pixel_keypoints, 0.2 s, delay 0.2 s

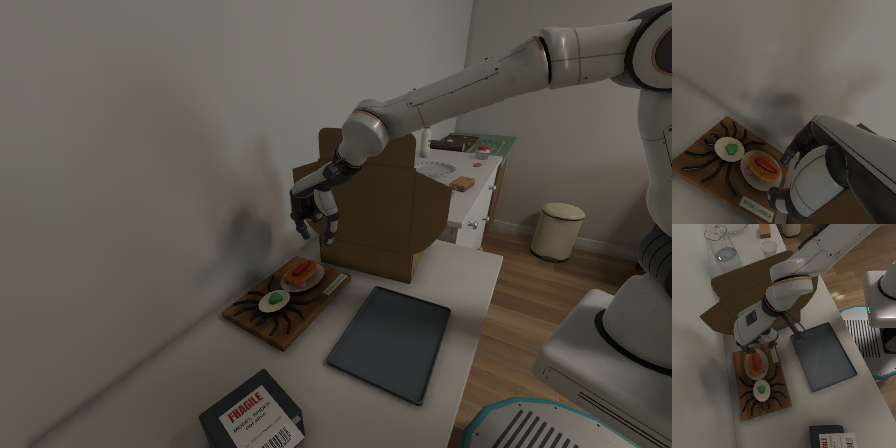R -48 28 748, 5 89 45, -83 -22 52, 26, tips 21 34 177, 22 100 178, 9 62 105, -14 57 94, -30 55 84. Camera 549, -3 -89 -46

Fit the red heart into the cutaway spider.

done
